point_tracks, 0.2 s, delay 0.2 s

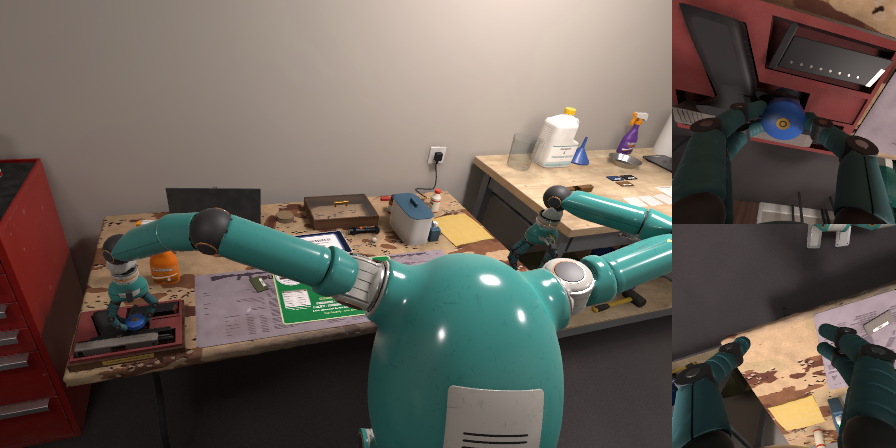R 588 125 1294, -9 84 54, -100 -6 -7, 76, tips 0 -47 146, 12 46 147, -12 46 147. L -530 254 1122, -10 83 54, 88 -18 43, 37, tips 0 28 145, 12 -26 145, -12 -27 146. Base. Camera 943, 9 -83 -54
0: (541.8, 231.5, 1.229)
1: (543.0, 264.8, 1.297)
2: (512.7, 263.1, 1.290)
3: (0.000, -0.047, 0.146)
4: (0.012, 0.046, 0.147)
5: (-0.012, 0.046, 0.147)
10: (126.8, 285.0, 1.056)
11: (145.9, 316.3, 1.134)
12: (122.4, 322.2, 1.109)
13: (0.000, 0.028, 0.145)
14: (0.012, -0.026, 0.145)
15: (-0.012, -0.027, 0.146)
base: (0.000, 0.000, 0.000)

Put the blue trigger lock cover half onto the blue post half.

0: (541.4, 231.3, 1.228)
1: (542.7, 264.6, 1.297)
2: (512.3, 262.9, 1.290)
3: (0.000, -0.047, 0.145)
4: (0.012, 0.045, 0.147)
10: (127.0, 284.0, 1.057)
11: (143.3, 316.3, 1.130)
12: (125.8, 320.7, 1.112)
13: (0.000, 0.003, 0.136)
14: (0.012, -0.006, 0.139)
15: (-0.012, -0.005, 0.139)
